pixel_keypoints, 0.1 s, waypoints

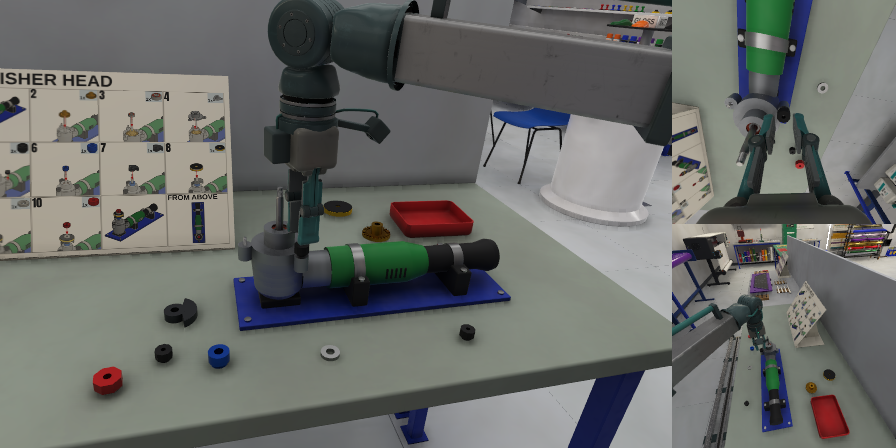R -42 3 589, -7 90 44, 45 42 -79, 23. Base. Camera 403, 7 -90 -44

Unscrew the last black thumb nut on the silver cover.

R470369504466495507467518500 B499500500
